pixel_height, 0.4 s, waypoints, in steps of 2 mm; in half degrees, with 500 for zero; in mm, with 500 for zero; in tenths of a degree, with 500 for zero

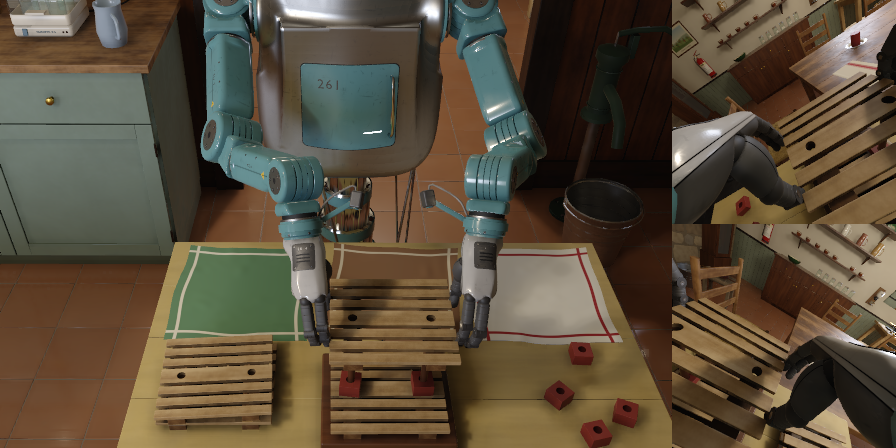R -12 774 733, 22 98 -1, -10 1 -100, 57, tips 10 11 124, 19 86 125, 4 80 125. L 187 772 735, -19 98 0, -7 -1 100, 65, tips 11 -8 124, 18 -88 125, 4 -89 125. Base. Camera 1779, 0 62 78, 100 0 0

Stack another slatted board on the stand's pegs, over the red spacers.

R330323498500498501497t505502500i503497500m500500500 L451322499500502502503t504502501i503500500m500501500
